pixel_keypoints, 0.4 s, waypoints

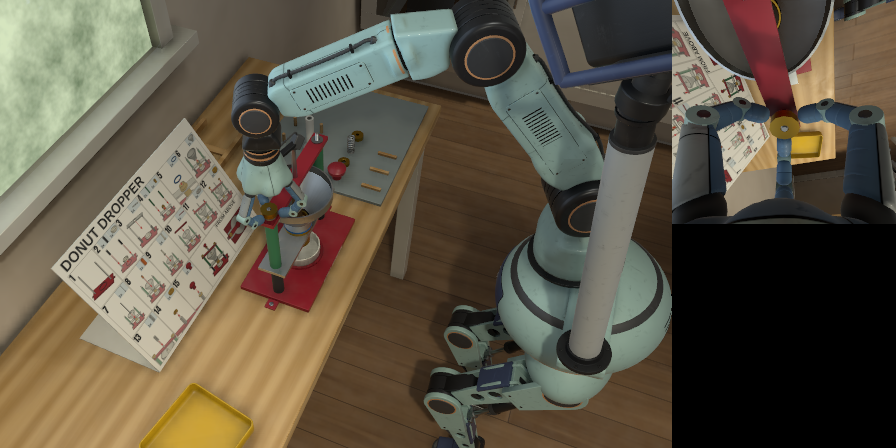R -122 -18 1156, 0 65 76, 39 70 -60, 35, tips 0 -26 132, 22 13 132, -21 13 132. Base. Camera 1120, 0 -64 -77

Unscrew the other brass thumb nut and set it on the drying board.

R427414500441468501425500499t500500500i501501500m499501501 B500500500
